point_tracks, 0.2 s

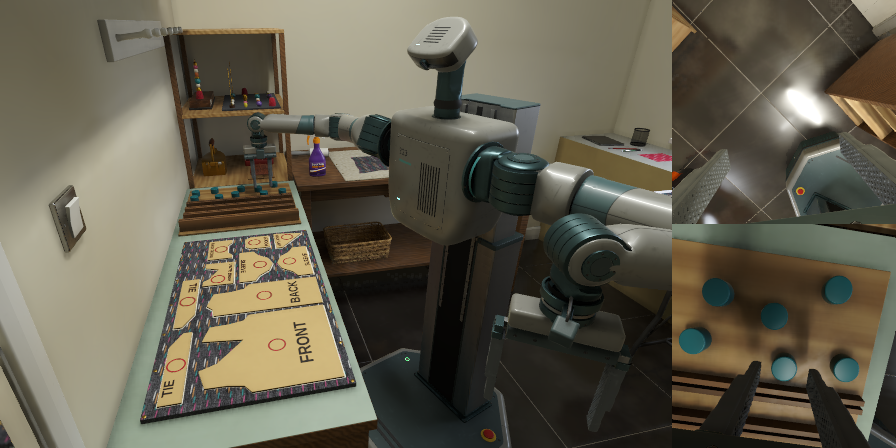R -311 -171 1764, 1 90 44, 98 -10 18, 54. L 299 263 609, 1 90 44, -92 -17 36, 128. Base. Camera 679, -1 -90 -44
0: (259.4, 155.4, 1.712)
1: (253.1, 183.5, 1.757)
2: (270.7, 182.1, 1.771)
10: (556.7, 338.6, 0.557)
11: (485.5, 386.6, 0.636)
12: (596.0, 419.1, 0.582)
base: (0.000, 0.000, 0.000)

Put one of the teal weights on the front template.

0: (259.5, 155.5, 1.710)
1: (253.2, 183.6, 1.756)
2: (270.8, 182.2, 1.770)
10: (556.9, 338.5, 0.557)
11: (485.5, 386.5, 0.636)
12: (596.0, 419.1, 0.582)
